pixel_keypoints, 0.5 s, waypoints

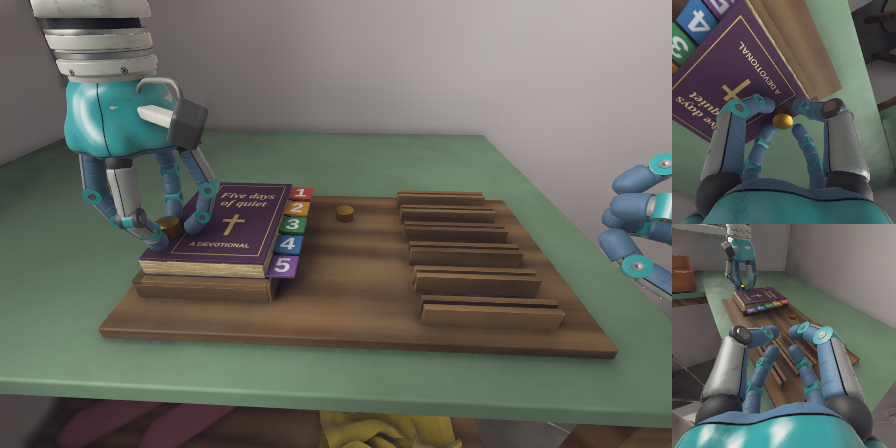R 180 -6 197, -79 -22 58, 55 17 82, 20, tips 0 -17 123, 17 0 123, 0 16 123, -17 0 123. L -159 -1 301, 0 84 55, 12 54 -83, 31, tips 0 22 123, 22 0 123, 0 -22 123, -22 0 123. Base. Head 12 34. Camera 233, 0 -83 -55

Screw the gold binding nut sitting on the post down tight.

R947574500801473490787494509t500499500i500500500m500500500r500500500 L283290499355504551306490454t500500500i500500500m500500500r499500500 B500500500
